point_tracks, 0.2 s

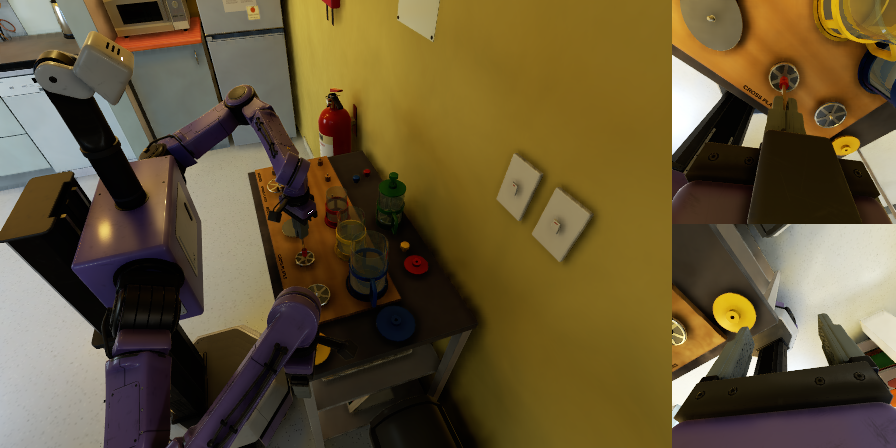R -60 296 702, 3 71 70, -6 70 -71, 81. L -96 23 970, 3 71 70, 73 47 -50, 5. Base. Camera 818, -3 -71 -70
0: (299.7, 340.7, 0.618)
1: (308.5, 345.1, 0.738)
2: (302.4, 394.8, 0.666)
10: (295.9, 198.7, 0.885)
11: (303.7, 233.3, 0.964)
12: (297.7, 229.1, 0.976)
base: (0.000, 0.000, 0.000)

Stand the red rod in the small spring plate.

0: (299.5, 340.5, 0.618)
1: (308.3, 344.9, 0.738)
2: (302.2, 394.6, 0.667)
10: (296.1, 201.1, 0.891)
11: (303.2, 234.9, 0.970)
12: (298.3, 231.5, 0.980)
